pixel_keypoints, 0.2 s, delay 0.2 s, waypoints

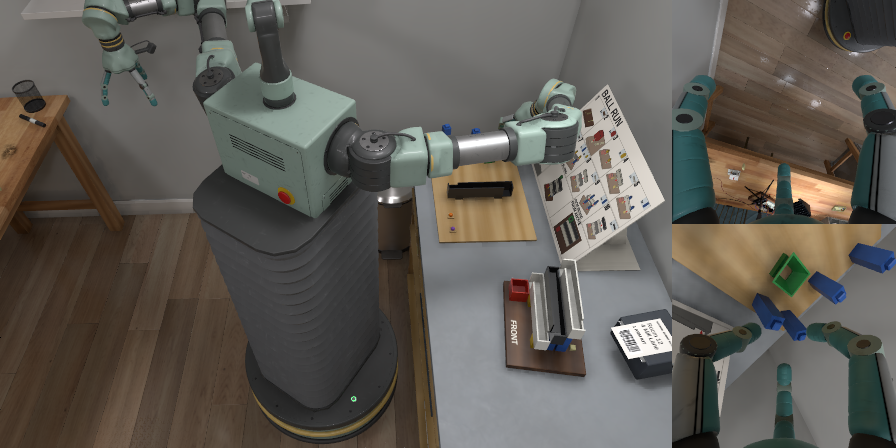R 521 -266 1545, -9 18 98, -29 -95 15, 54, tips 0 -35 146, 30 18 146, -30 18 146. L -578 -376 1529, 7 64 76, 81 41 -42, 142, tips 0 82 147, 71 -41 147, -71 -41 147. Base. Camera 1170, -7 -64 -77

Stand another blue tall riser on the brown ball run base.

R696346509680383509674353508t500510500i496497500m508495500 L283248500 B500501501
